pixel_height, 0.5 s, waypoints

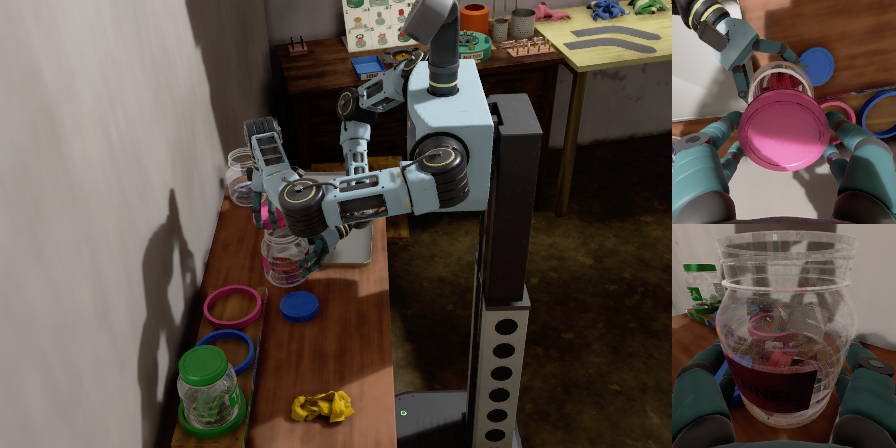R -181 1183 1498, -83 17 -54, -55 0 84, 109, tips 19 -60 131, 19 65 130, -19 62 131, -19 -59 132. L -215 1036 1491, 1 100 0, -20 0 -98, 83, tips 19 49 131, 19 -50 131, -19 -51 131, -19 50 132. Base. Camera 1272, -3 59 81, 100 6 0

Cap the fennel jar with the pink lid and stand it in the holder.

R291256090500499500486t500525503i500464505m500460503r500536502 L271211236501500501485t500476499i500536497m500537496r500465497 B500500500
